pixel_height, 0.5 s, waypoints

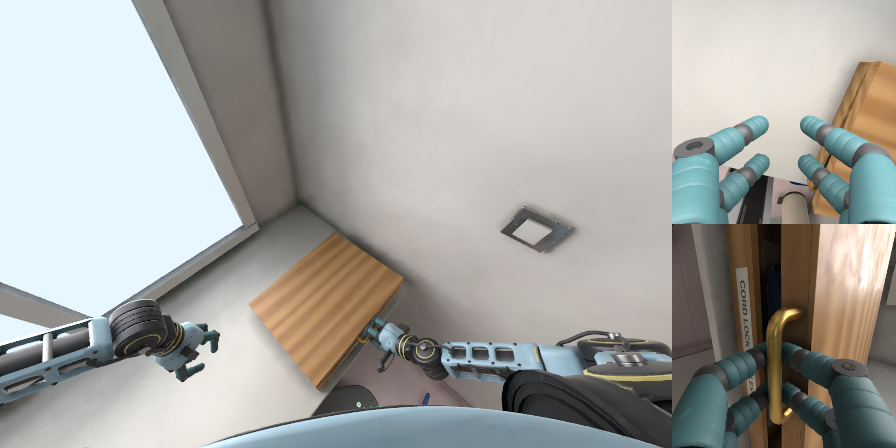R 109 762 201, -53 70 48, -52 -71 47, 0, tips 19 -10 130, 19 -1 127, -19 -1 127, -19 -10 131. L -324 615 106, 0 100 0, 46 0 89, 25, tips 19 21 131, 19 -20 131, -19 -20 131, -19 20 131. Base. Head -8 50. Camera 856, 0 77 64, 100 0 0

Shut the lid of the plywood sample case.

R370331079501501501500t500521488i500476482m500476482r500532479 L200353242500500500501t500501500i500500500m500501500r500500500 B500500500 E501500
